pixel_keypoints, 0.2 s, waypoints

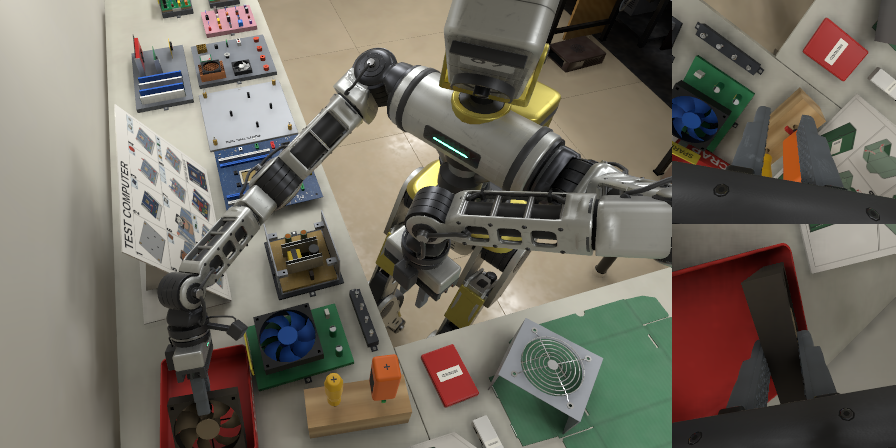R -232 314 880, 12 97 22, 14 21 -97, 24. L 129 115 829, 1 61 80, 65 60 -46, 25. Base. Camera 996, -1 -60 -80

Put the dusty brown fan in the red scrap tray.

R357674509372749524367784492 L586541500 B500500500
